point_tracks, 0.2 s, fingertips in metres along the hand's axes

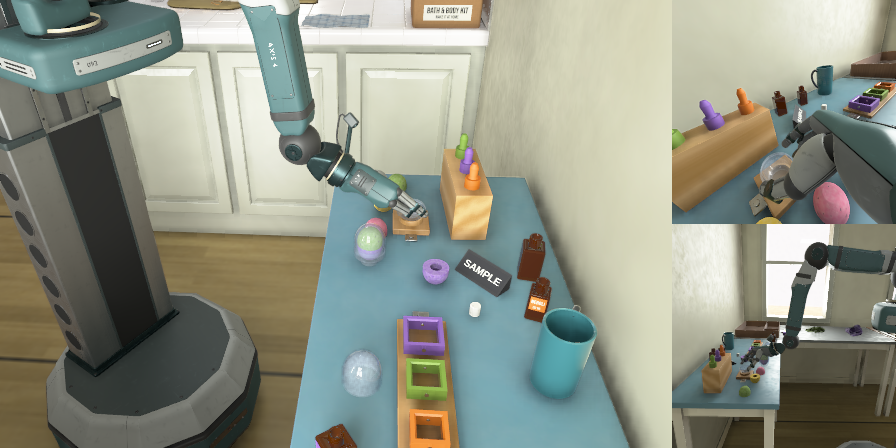R 141 -39 1034, 69 29 67, 49 50 -72, 39, tips 15 10 124, 15 84 126, 6 44 74. Camera 617, -2 -82 -57
0: (368.5, 180.2, 0.954)
1: (400.6, 195.0, 1.056)
2: (418.9, 209.7, 1.013)
3 thumb: (0.015, 0.010, 0.124)
4 index: (0.015, 0.084, 0.126)
5 middle: (0.006, 0.044, 0.074)

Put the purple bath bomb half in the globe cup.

0: (367.3, 171.2, 0.923)
1: (401.9, 188.5, 1.022)
2: (419.3, 203.3, 0.980)
3 thumb: (0.015, 0.011, 0.124)
4 index: (0.015, 0.083, 0.126)
